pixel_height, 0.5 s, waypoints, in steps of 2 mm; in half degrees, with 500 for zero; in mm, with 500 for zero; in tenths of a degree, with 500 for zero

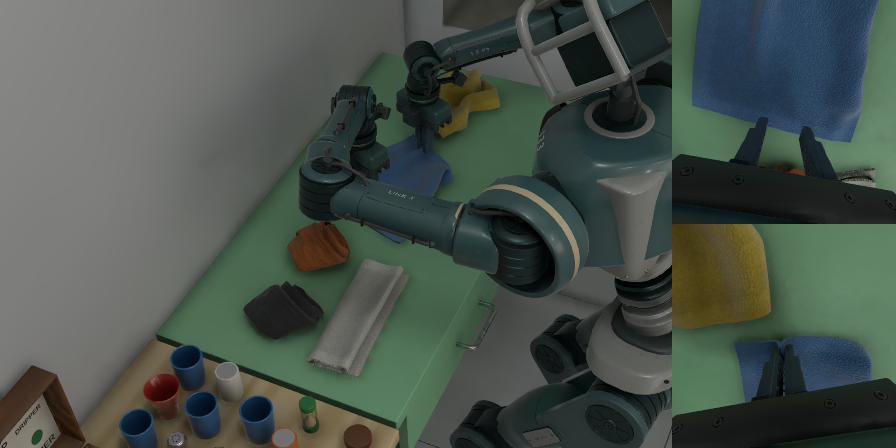R 70 1370 1676, 0 100 1, 67 0 -74, 4. L -58 1338 1510, 0 100 -1, 68 -1 -74, 40. Base. Camera 2174, -6 68 73, 100 8 0

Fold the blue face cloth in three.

R424144402500500500496 L349181415500500500500 B500500500
